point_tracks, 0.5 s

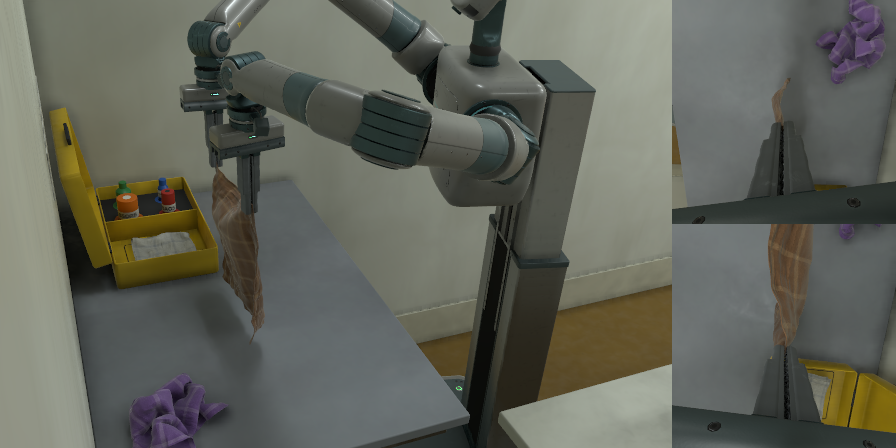R -261 -138 1612, -2 92 40, -94 13 -33, 2. L -165 -34 1407, -4 86 50, -85 24 -47, 2. Base. Camera 1045, 4 -87 -49
0: (212.0, 105.4, 1.563)
1: (219.8, 159.0, 1.615)
2: (209.8, 160.0, 1.608)
10: (246.8, 146.9, 1.347)
11: (243.0, 206.2, 1.402)
12: (253.5, 203.6, 1.412)
base: (0.000, 0.000, 0.000)

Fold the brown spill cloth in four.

0: (210.7, 103.7, 1.550)
1: (218.1, 155.6, 1.613)
2: (207.7, 156.8, 1.605)
10: (246.5, 154.6, 1.345)
11: (242.0, 213.4, 1.400)
12: (253.7, 211.6, 1.408)
